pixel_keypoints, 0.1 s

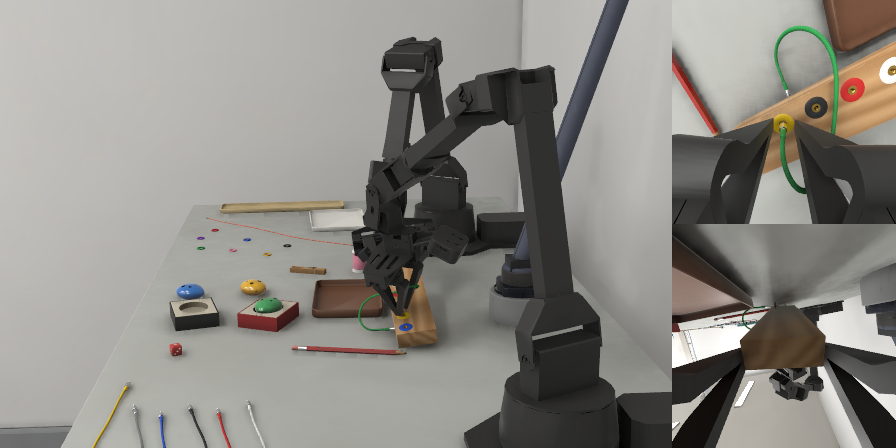R 110 65 1616, 5 42 -91, 99 -16 -2, 60. L 103 127 1443, 15 88 45, 47 -46 75, 19. Camera 527, -2 -97 -24

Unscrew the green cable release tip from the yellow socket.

R555511500541560500583549500 L556519500568615495562626504
